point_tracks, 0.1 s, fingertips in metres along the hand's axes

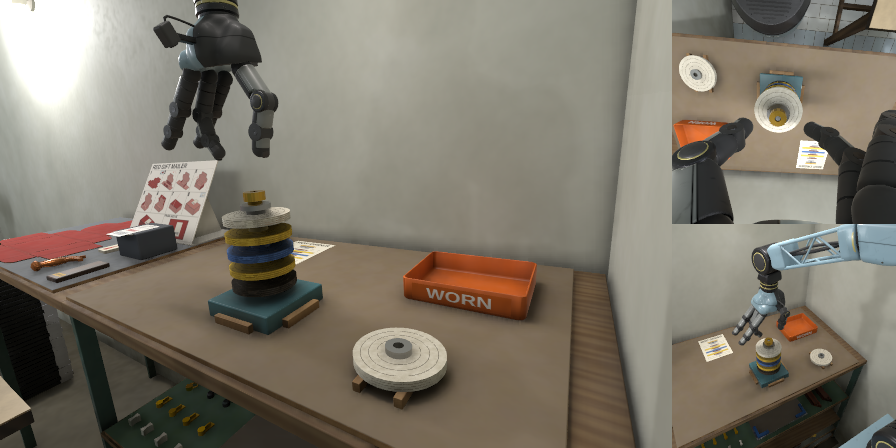R -158 -124 541, 6 97 22, -84 -7 53, 69, tips 0 -55 176, 30 123 159, 0 38 178, -30 122 159. Base. Camera 278, -7 -97 -22
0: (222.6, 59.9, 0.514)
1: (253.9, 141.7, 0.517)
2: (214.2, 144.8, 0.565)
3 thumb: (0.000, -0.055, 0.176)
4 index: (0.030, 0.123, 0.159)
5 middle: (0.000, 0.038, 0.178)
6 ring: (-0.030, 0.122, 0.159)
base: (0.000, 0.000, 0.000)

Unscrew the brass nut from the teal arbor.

0: (235.0, 58.5, 0.511)
1: (264.4, 140.9, 0.516)
2: (228.1, 144.0, 0.559)
3 thumb: (0.000, -0.045, 0.176)
4 index: (0.030, 0.124, 0.157)
5 middle: (0.000, 0.035, 0.178)
6 ring: (-0.030, 0.124, 0.157)
base: (0.000, 0.000, -0.001)
